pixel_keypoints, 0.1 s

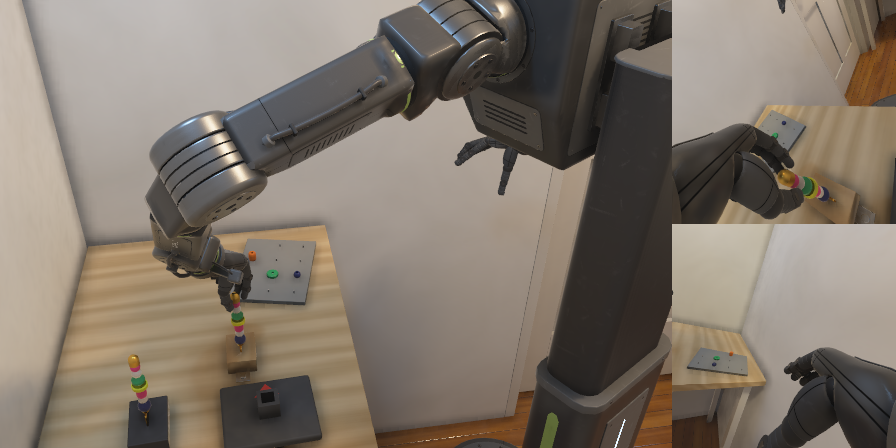R 278 -93 1328, -48 79 37, -76 -59 27, 81, tips 13 -10 103, 18 89 104, 3 90 105, -11 90 102, -24 88 86. L -166 123 1138, 0 83 56, -38 51 -77, 22, tips 13 -22 104, 20 -57 105, 5 -57 105, -9 -34 52, -19 -33 46. Base. Camera 882, -1 -82 -57

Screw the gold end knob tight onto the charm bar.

R679347500664449500621404500t500500500 L392522498397624496400597502t500501500i500500500m500500500r500502502l500501501 B500500500
